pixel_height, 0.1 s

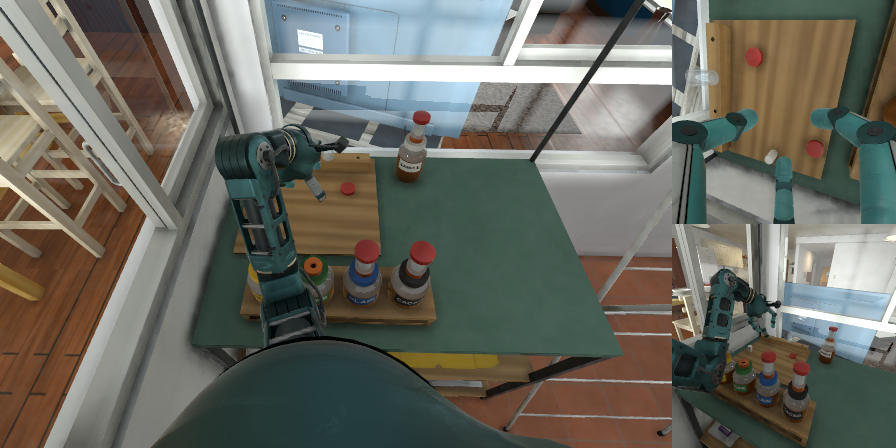R -60 510 470, 17 93 32, -41 36 -84, 60, tips 0 -38 152, 33 19 152, -33 19 152. Base. Head -8 55. Camera 729, 0 82 57, 100 0 0

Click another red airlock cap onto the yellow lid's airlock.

R318176189497501502499t500500500i500500500m500500500 B500500500 E501500
